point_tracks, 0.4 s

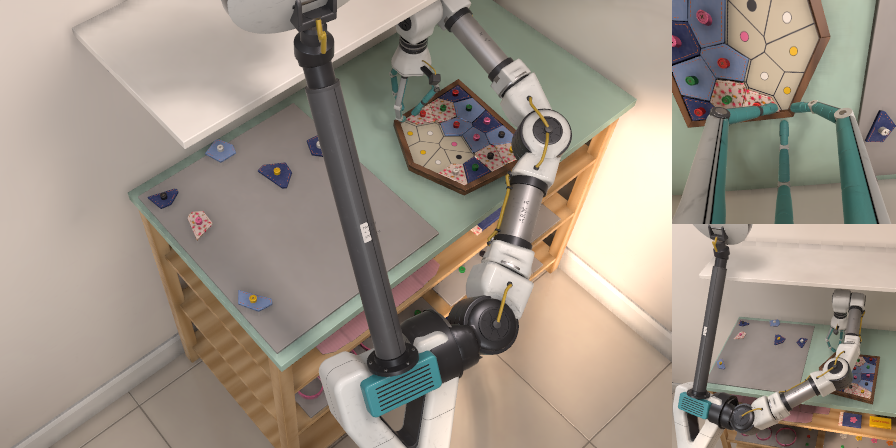R 162 -258 1887, 0 58 82, -100 5 -3, 23, tips 0 -18 199, 16 9 199, -15 9 199. Base. Camera 1445, 0 -58 -81
0: (409.3, 73.0, 1.789)
1: (414.9, 110.5, 1.888)
2: (396.2, 111.3, 1.886)
3: (0.000, -0.018, 0.199)
4: (0.016, 0.009, 0.199)
5: (-0.015, 0.009, 0.199)
base: (0.000, 0.000, 0.000)

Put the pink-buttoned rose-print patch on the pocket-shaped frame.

0: (355.4, 97.0, 1.744)
1: (364.1, 134.3, 1.843)
2: (344.8, 135.1, 1.842)
